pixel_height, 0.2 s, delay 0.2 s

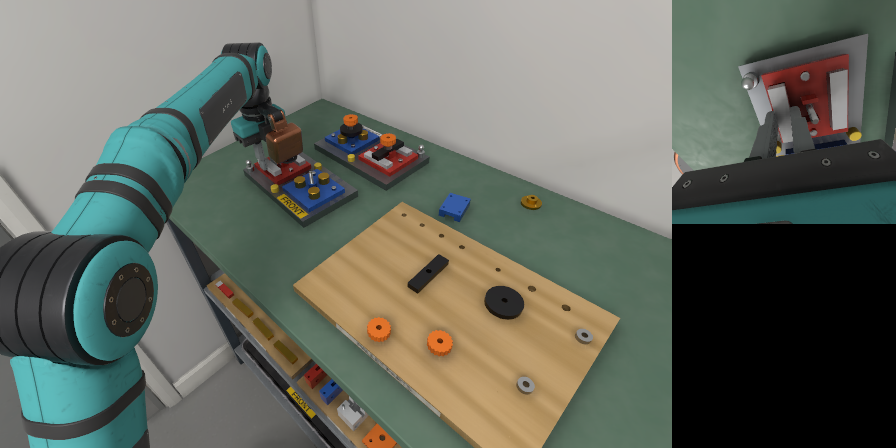R -200 508 774, 0 100 0, 78 0 62, 18. Camera 560, -6 68 73, 100 8 0

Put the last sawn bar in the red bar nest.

R268164044500500500482
